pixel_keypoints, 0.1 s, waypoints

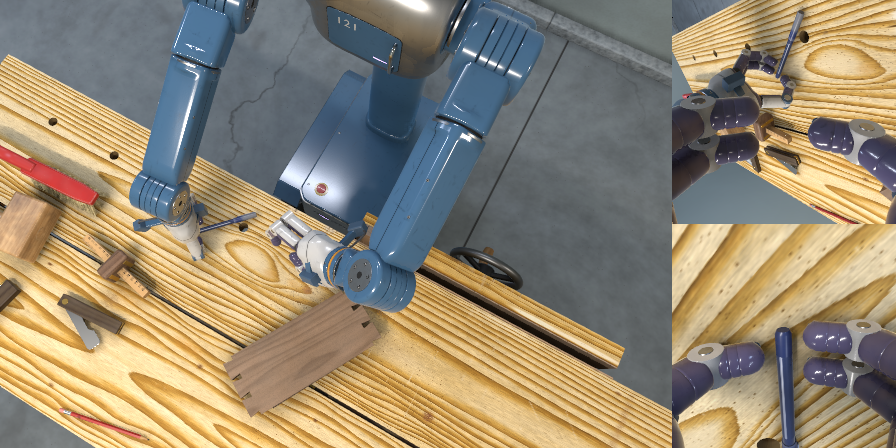R -277 17 1076, 0 27 96, -30 -92 26, 22, tips 0 -20 129, 12 19 130, -12 19 131. L -81 35 875, -59 -16 79, 43 76 48, 27, tips 0 23 130, 12 -22 131, -12 -22 131. Camera 1040, 0 -27 -96

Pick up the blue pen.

R345486501364524502359499500t500505500i500495500m500495500 L490556499455547498442517501t500501500i500501500m500500500
